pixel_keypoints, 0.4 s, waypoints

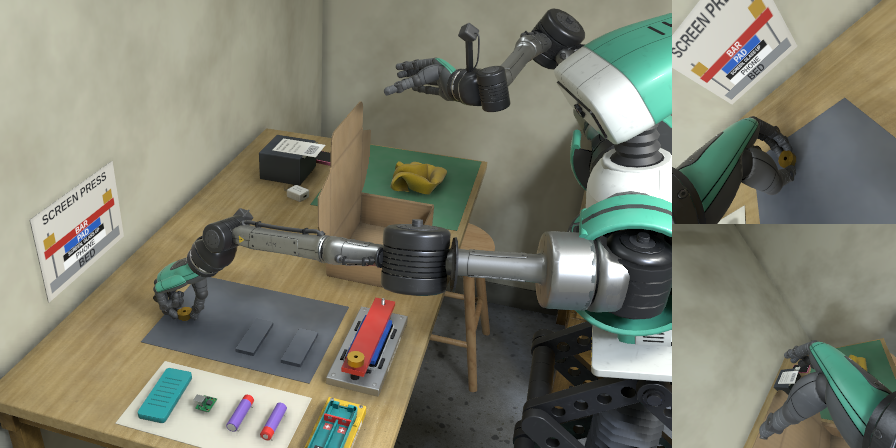R 117 -281 1400, -92 10 37, 27 -52 81, 96, tips 15 -12 123, 21 106 124, 4 106 125, -13 107 122, -28 104 102. L -274 159 1311, -1 86 51, 95 17 -26, 19, tips 15 -31 123, 24 -64 125, 5 -65 125, -10 -40 62, -21 -40 56. Base. Camera 826, 2 -86 -51

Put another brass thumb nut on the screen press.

R619267500553300500565268500 L352507480364596481352592479t501486496i499508498m500508497r500500496l500500497 B500500500
